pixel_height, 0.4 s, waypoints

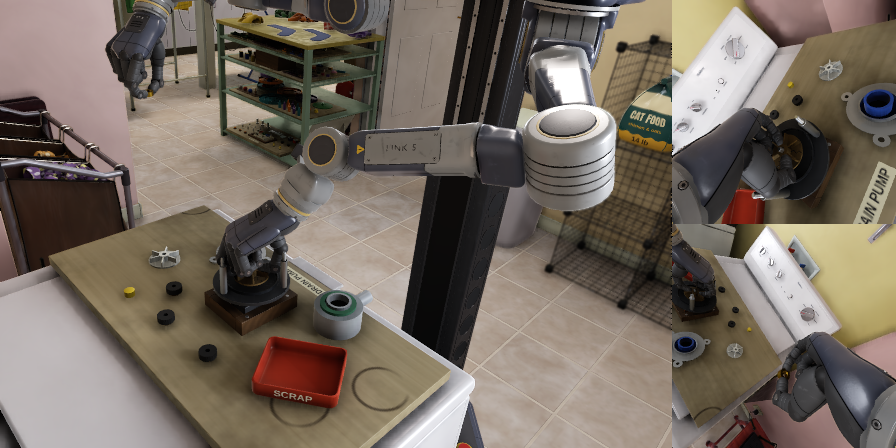R -312 293 922, 0 100 0, -29 0 -96, 4, tips 17 33 106, 18 59 108, 6 45 63, -10 43 56, -22 42 51. L -97 488 676, 0 100 0, 98 0 22, 6, tips 17 -31 107, 18 -60 108, 6 -45 63, -10 -42 56, -22 -42 51. Base. Camera 567, 4 49 87, 100 -7 0

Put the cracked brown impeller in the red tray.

R146097273500500500496t500503498i501494497m500500500r500500500l501500500 L250269092500500500494t501490495i502512494m500499499r499499499l501501501 B500500500
